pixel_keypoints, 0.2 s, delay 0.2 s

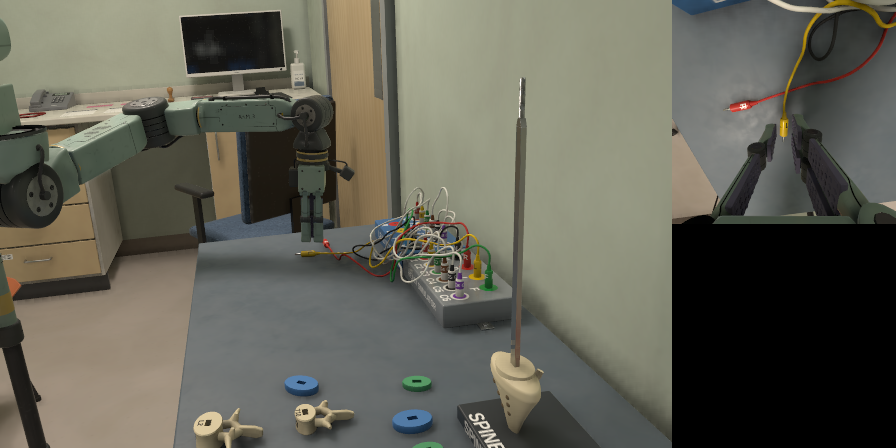R -49 16 1313, -1 95 30, -3 30 -95, 19. Base. Camera 1221, -6 -95 -30

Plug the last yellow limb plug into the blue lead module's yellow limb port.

R476428500477507500475516500 B500500500
